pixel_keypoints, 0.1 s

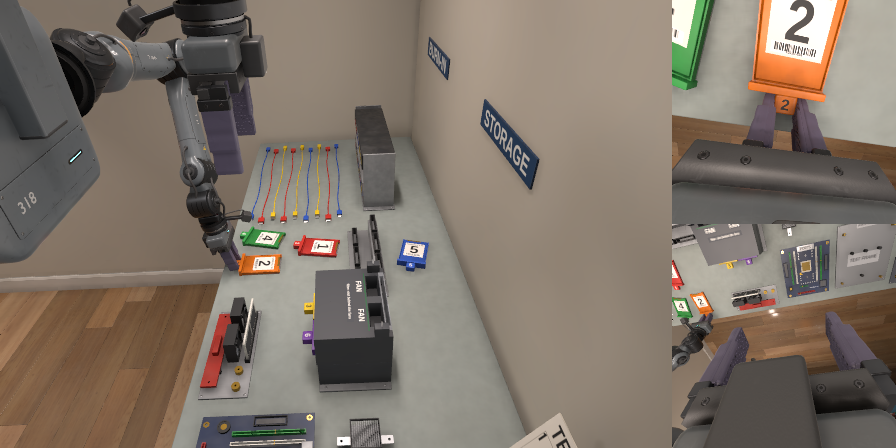R -117 -96 505, 4 82 58, 2 58 -82, 94. L -291 110 1230, 25 79 56, 2 58 -82, 23. Base. Camera 806, -4 -82 -58

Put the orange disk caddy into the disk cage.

R380215499 L381507500397561503400550497 B500500500
